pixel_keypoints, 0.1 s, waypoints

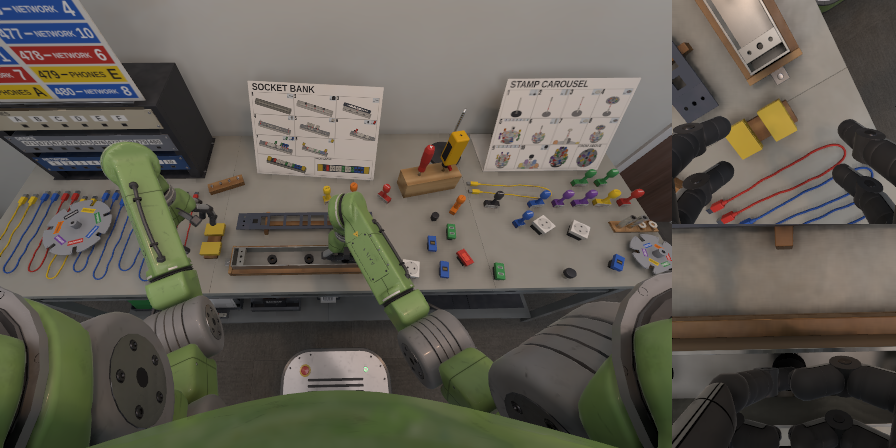R 25 94 833, -1 49 87, 100 -1 2, 0, tips 0 4 144, 18 11 108, -18 11 108, -18 -11 108. L -360 21 713, 0 49 87, -52 75 -42, 75, tips 18 46 147, 18 -46 147, -18 -46 146, -18 46 147. Base. Camera 802, 0 -49 -87

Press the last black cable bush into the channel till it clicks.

R510521513505548511512548510t500494503i500500500m500500500r500500500 L335471503346529505371491500t500500500i500500500m500500500r500501500 B500501500
